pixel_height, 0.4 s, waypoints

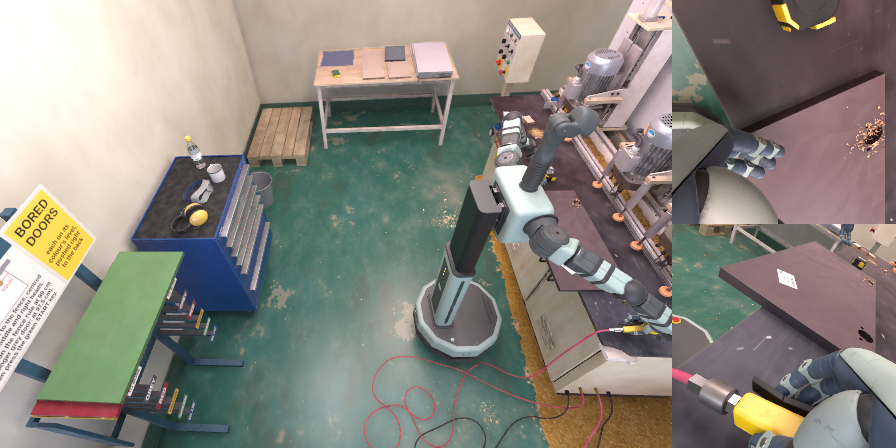R 1089 1405 546, -35 94 2, 4 0 100, 23, tips 13 24 104, 18 63 105, 3 55 105, -10 53 101. L 1060 1328 1374, 50 5 -87, 3 -100 -4, 81, tips 13 11 103, 18 -89 104, 3 -90 106, -10 -90 102. Base. Camera 1452, -6 77 64, 100 8 0

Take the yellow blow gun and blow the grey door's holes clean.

R630327048499498500489t503534483i499472490m500513501r500516502 L548175124500500500500
